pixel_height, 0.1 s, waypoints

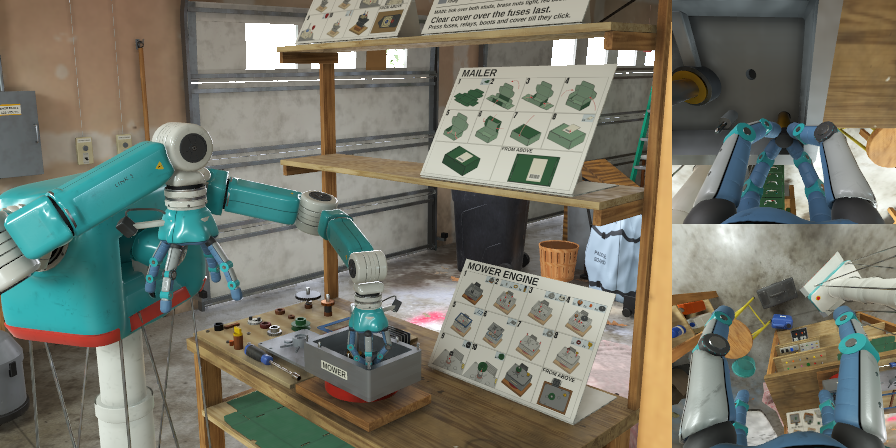R -220 307 981, 1 100 1, 32 -1 95, 126, tips 0 -73 123, 72 0 123, 0 72 123, -72 0 123. L 62 614 1414, 1 100 -1, 100 -1 -7, 13, tips 0 14 122, 14 0 122, 0 -13 122, -13 0 122. Base. Camera 751, 0 21 98, 100 2 0

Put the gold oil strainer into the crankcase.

R192288444499500501500i500500500r500500500 L368359138500500500505t500503500i504500500m500496500r497500500 B500500500
